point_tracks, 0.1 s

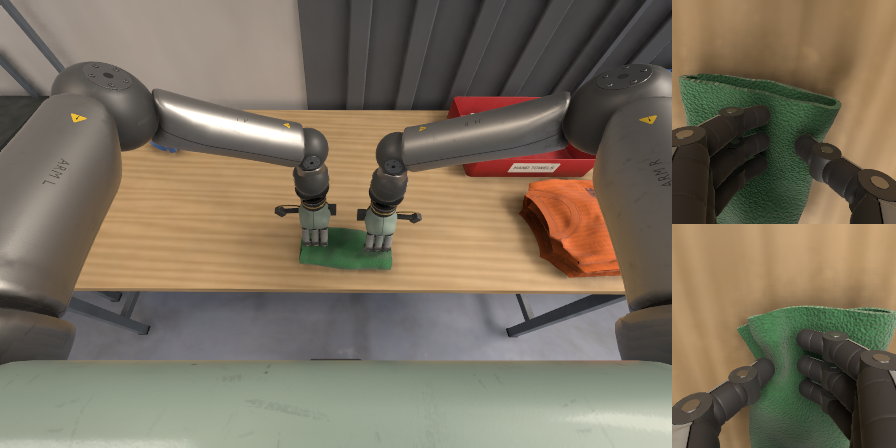R 108 41 758, 0 54 84, -1 84 -54, 17, tips 0 -17 143, 23 19 146, 0 18 145, -23 19 145. L -53 27 768, 0 54 84, 1 -84 54, 19, tips 0 18 143, 23 -20 145, 0 -19 146, -23 -20 145. Base. Head 0 57. Camera 1496, 0 -54 -84
0: (380.1, 213.1, 0.657)
1: (373.5, 231.9, 0.768)
2: (374.4, 243.6, 0.748)
3: (0.000, -0.017, 0.143)
4: (0.023, 0.019, 0.146)
5: (0.000, 0.018, 0.145)
6: (-0.023, 0.019, 0.145)
10: (313.5, 207.5, 0.667)
11: (316.5, 226.7, 0.778)
12: (315.8, 238.7, 0.757)
13: (0.000, 0.018, 0.143)
14: (0.023, -0.020, 0.145)
15: (0.000, -0.019, 0.146)
16: (-0.023, -0.020, 0.145)
base: (0.000, 0.000, 0.000)
head: (0.000, 1.000)

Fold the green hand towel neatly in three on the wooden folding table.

0: (380.1, 213.5, 0.658)
1: (373.5, 231.9, 0.770)
2: (374.4, 244.2, 0.749)
3: (0.000, -0.018, 0.144)
5: (0.000, 0.018, 0.146)
6: (-0.023, 0.019, 0.146)
10: (313.6, 207.7, 0.667)
11: (316.6, 226.6, 0.780)
12: (315.9, 239.1, 0.757)
13: (0.000, 0.020, 0.145)
14: (0.023, -0.019, 0.146)
15: (0.000, -0.018, 0.145)
16: (-0.023, -0.020, 0.146)
